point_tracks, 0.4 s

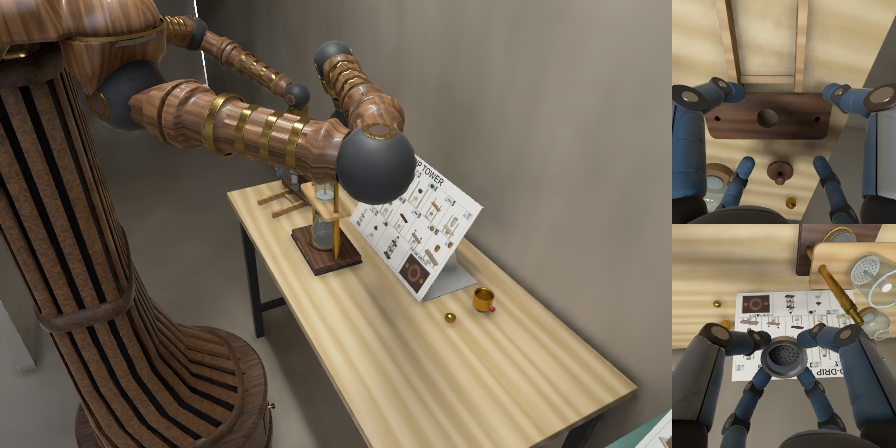R 80 -139 1185, 30 67 68, 33 -74 59, 52, tips 0 -35 178, 36 0 178, 0 36 178, -36 0 177. L -123 -172 1704, -1 82 58, -99 -9 11, 132, tips 0 76 179, 76 0 179, 0 -76 179, -75 0 179. Base. Camera 1642, 0 -82 -58
0: (354.8, 125.4, 1.103)
1: (363.8, 175.6, 1.164)
2: (372.3, 155.5, 1.206)
3: (0.000, -0.035, 0.178)
4: (0.036, 0.000, 0.178)
5: (0.000, 0.036, 0.178)
6: (-0.036, 0.000, 0.177)
10: (298.3, 141.9, 1.635)
11: (278.2, 171.7, 1.713)
12: (321.2, 175.0, 1.696)
13: (0.000, 0.076, 0.179)
14: (0.076, 0.000, 0.179)
15: (0.000, -0.076, 0.179)
16: (-0.075, 0.000, 0.179)
base: (0.000, 0.000, 0.000)

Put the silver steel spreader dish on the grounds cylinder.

0: (337.1, 96.7, 1.138)
1: (341.9, 146.4, 1.201)
2: (349.6, 133.0, 1.238)
3: (0.000, -0.021, 0.172)
4: (0.016, 0.001, 0.169)
5: (0.000, 0.016, 0.169)
6: (-0.016, 0.000, 0.169)
10: (298.2, 141.9, 1.635)
11: (278.1, 171.7, 1.713)
12: (321.2, 175.1, 1.696)
